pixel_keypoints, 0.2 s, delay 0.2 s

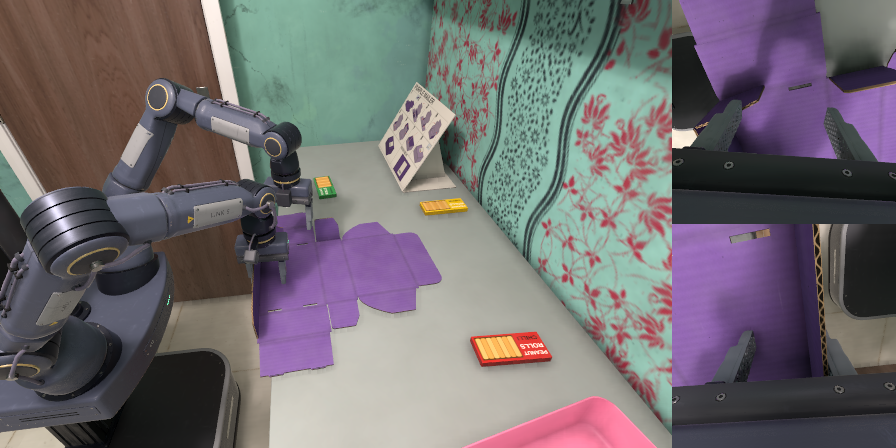R -159 130 841, 3 81 58, -100 7 -4, 57. L -114 -3 916, 2 81 59, 99 8 -14, 82. Base. Camera 1402, -4 -81 -58

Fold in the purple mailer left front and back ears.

R427526506451583505415586504 L472421502497481511455485490 B500500500
